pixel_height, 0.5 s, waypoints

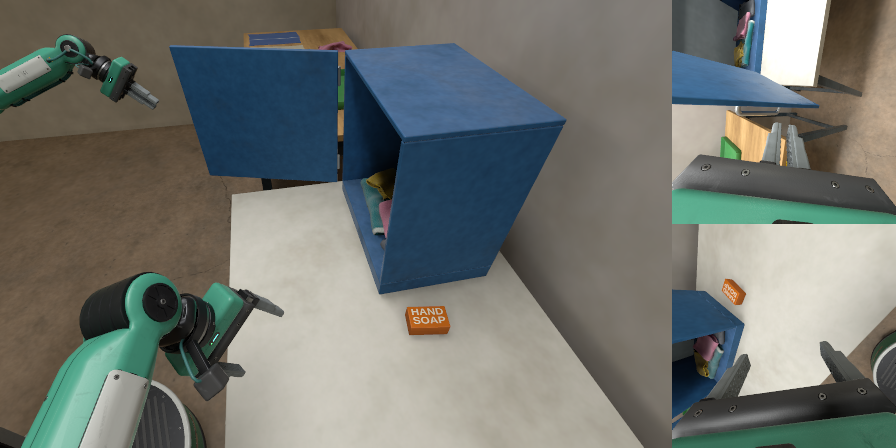R -124 492 247, 43 86 28, -54 50 -68, 96. L -537 430 950, 76 65 -7, -66 75 -9, 9. Base. Camera 725, 0 70 72, 100 0 0

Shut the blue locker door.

R246370237499490496500 L180084308498510492491 B500500500
